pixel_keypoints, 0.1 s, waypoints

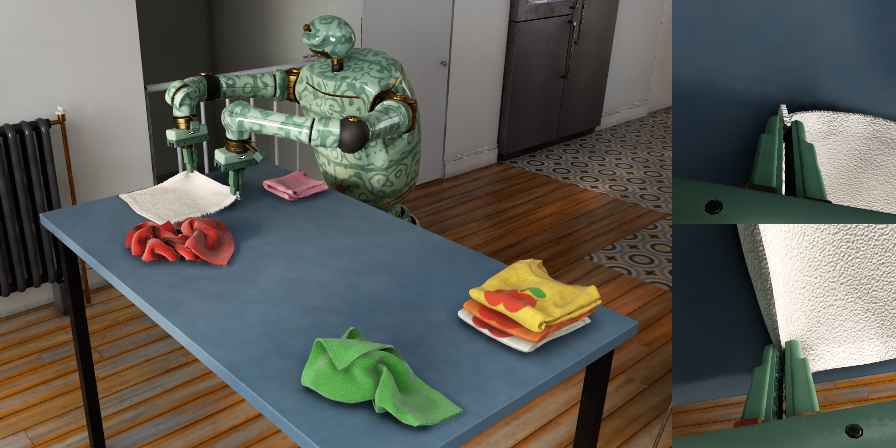R -419 -163 2150, 8 95 31, -75 26 -61, 5. L -269 -92 1984, -10 86 49, -79 23 -57, 4. Base. Camera 1553, 0 -92 -40

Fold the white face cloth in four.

R367344511375403509371405512 L418374512415435512420433510 B500500500
